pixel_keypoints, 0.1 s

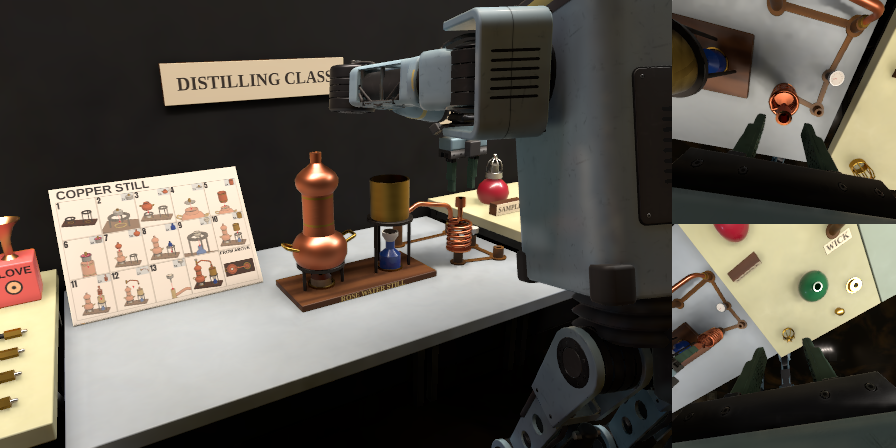R 614 -303 1268, 4 95 31, 99 -7 12, 50. L 311 -97 1247, 4 95 31, 89 -17 42, 50. Base. Camera 1257, -4 -95 -31

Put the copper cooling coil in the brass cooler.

R746245500 L625376502634444503612450503 B500500500
